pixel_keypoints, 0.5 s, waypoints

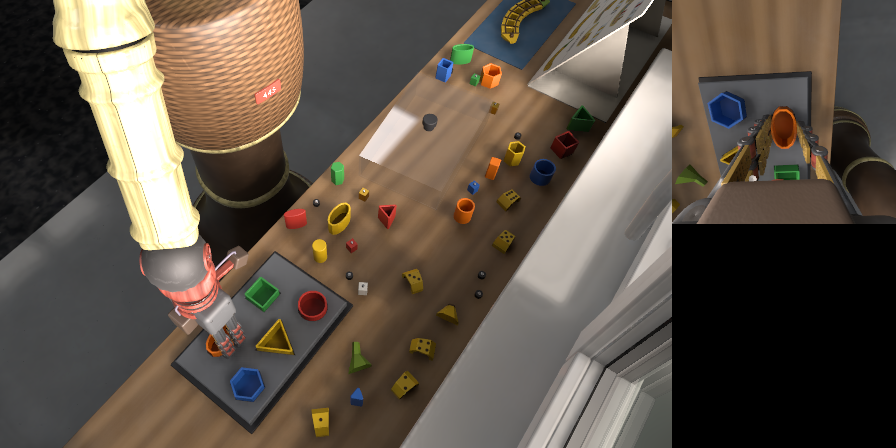R -194 187 917, 2 52 86, -79 -52 33, 39. Base. Camera 1684, -2 -52 -85

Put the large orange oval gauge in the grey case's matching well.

R369624501401682499370646503 B500500500
